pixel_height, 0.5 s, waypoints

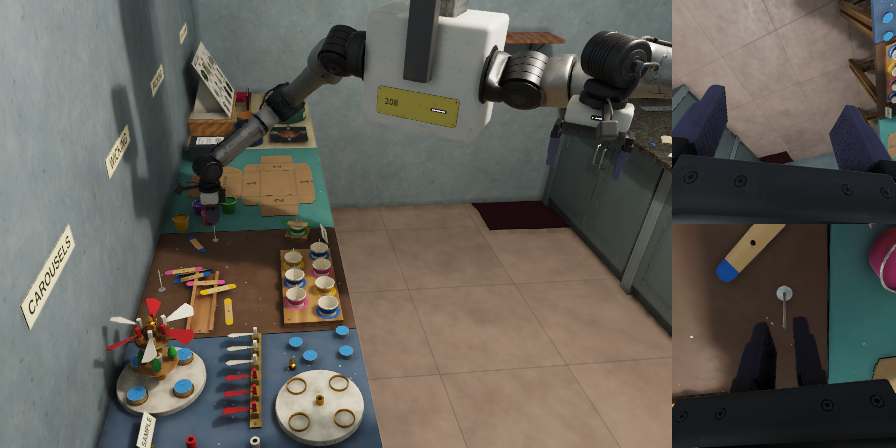R -378 906 1496, 0 100 0, -12 0 99, 19. L 432 373 824, 0 100 0, -88 0 47, 94. Base. Camera 1000, 1 53 85, 100 -3 0

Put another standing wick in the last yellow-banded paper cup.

R213222068500500500500 B500500500
